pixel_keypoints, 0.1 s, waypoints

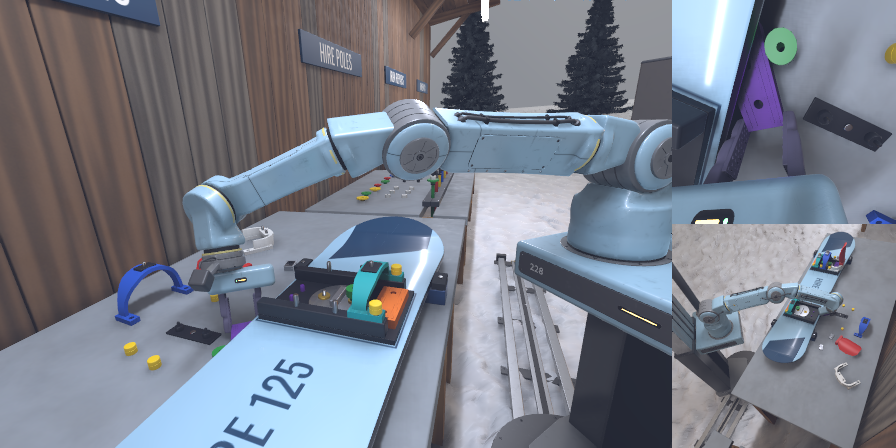R -169 162 544, 14 99 -2, -97 13 -20, 38. Base. Camera 325, -7 -95 -30

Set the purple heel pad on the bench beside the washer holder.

R388538501409646489378650506 B500500499
